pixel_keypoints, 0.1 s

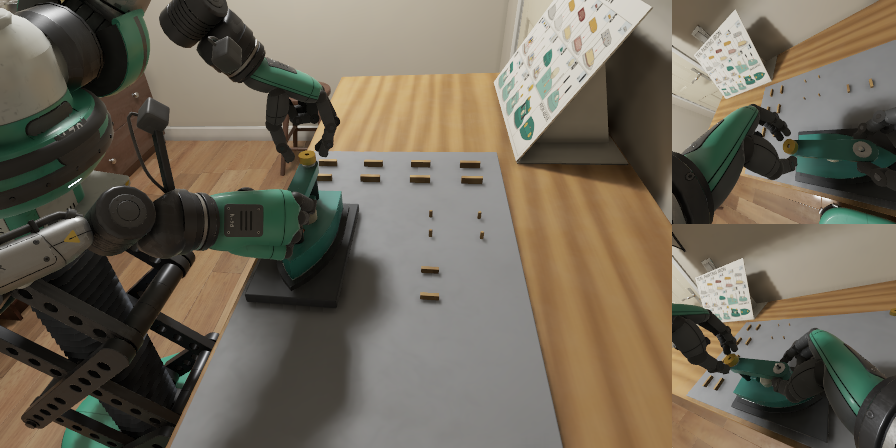R -58 -20 572, 20 -4 98, 98 3 -20, 12, tips 15 27 124, 15 64 125, 7 45 63, -10 43 56, -22 42 51. L -44 -108 639, 9 80 60, -94 26 -21, 33, tips 15 -23 124, 23 -71 126, 7 -70 125, -10 -40 66, -21 -39 60. Base. Camera 442, -9 -80 -60

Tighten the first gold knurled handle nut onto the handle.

R420475499447475497461475502t502521493i503480493m500500500r499500501l500500500 L457263499454401482482376515t500500500r500500500l500499499 B500500500
